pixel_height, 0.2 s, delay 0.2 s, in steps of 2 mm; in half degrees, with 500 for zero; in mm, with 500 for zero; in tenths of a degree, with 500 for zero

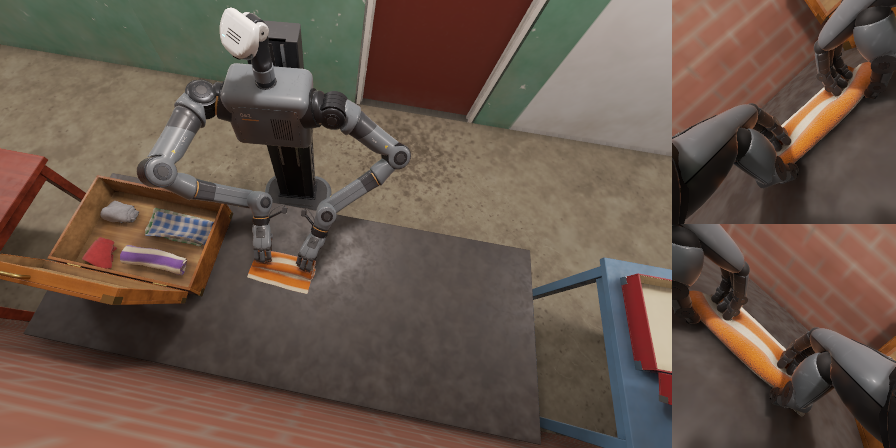R -237 1214 384, 1 96 -29, 0 -29 -96, 30, tips 17 23 123, 26 70 125, 6 70 124, -15 71 121. L -91 1214 355, -13 95 -28, 41 31 86, 29, tips 17 -24 124, 25 -69 125, 6 -69 124, -15 -70 121. Base. Camera 1999, 2 92 39, 100 -3 0

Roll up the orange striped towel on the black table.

R268255390501500500489t500505500i500493500m500494500r500494500 L303262390501500500486t500494500i499510499m500508500r500508500 B500500500
